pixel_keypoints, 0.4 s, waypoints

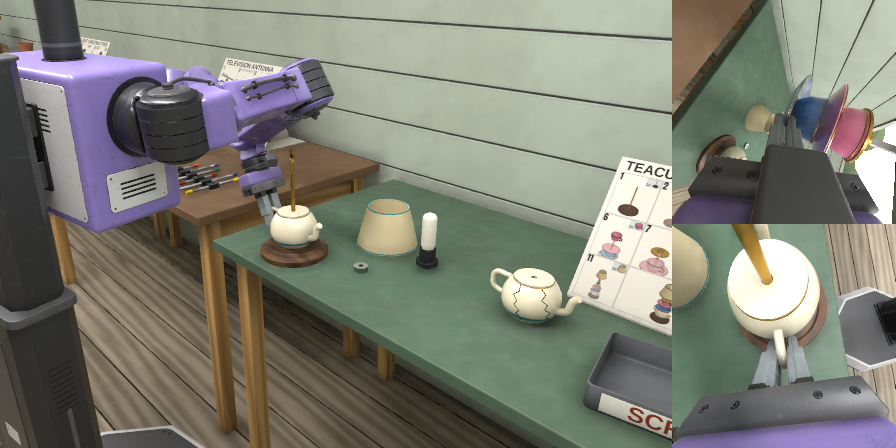R -147 -10 1363, 31 95 6, -71 28 -64, 14. L -175 -289 1514, 92 37 13, 40 -84 -38, 4. Base. Camera 594, 0 -92 -40

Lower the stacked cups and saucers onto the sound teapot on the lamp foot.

R422418498448485505428495491 L391310499434332500432340498 B500500500
